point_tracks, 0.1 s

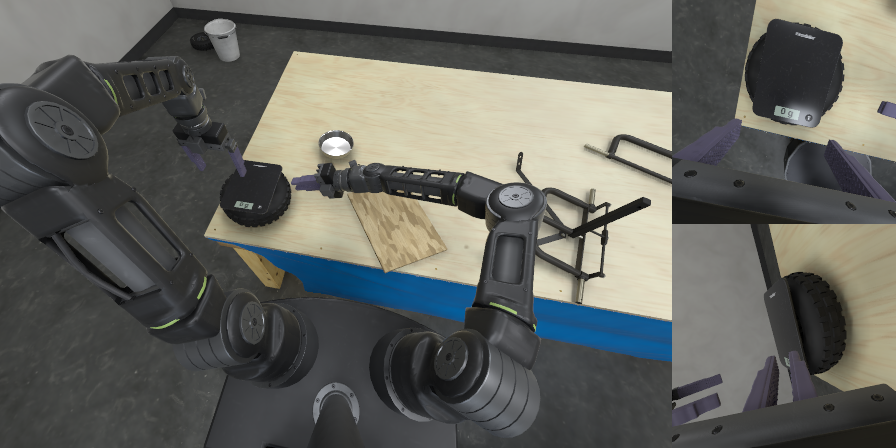R -123 -129 845, -89 -1 45, 38 52 77, 16. L -320 -157 735, 0 49 87, 98 15 -9, 110. Camera 847, 0 -48 -87
0: (329.6, 180.5, 0.791)
1: (293.9, 179.4, 0.831)
2: (299.5, 186.6, 0.859)
10: (201.6, 133.5, 0.630)
11: (242.8, 170.2, 0.729)
12: (198.8, 164.0, 0.740)

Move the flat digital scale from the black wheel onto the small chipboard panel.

0: (322.6, 184.5, 0.826)
1: (286.7, 178.9, 0.849)
2: (290.8, 186.0, 0.880)
10: (201.5, 133.6, 0.630)
11: (242.8, 170.2, 0.729)
12: (198.8, 164.0, 0.740)
